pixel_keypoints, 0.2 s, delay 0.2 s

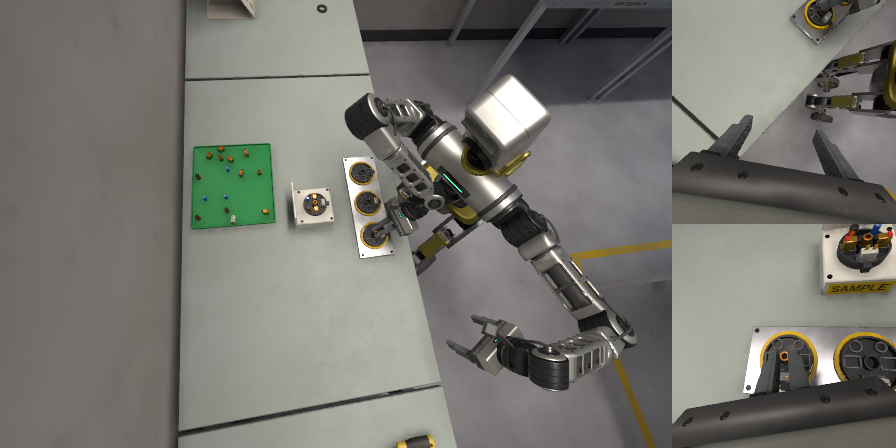R 131 23 968, -65 48 58, -39 -88 29, 12. L 320 269 768, -36 0 93, 77 -57 30, 84. Base. Camera 953, 10 -34 -93

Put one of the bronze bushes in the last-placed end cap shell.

R569483511540515512538507508 L668687500 B500500500
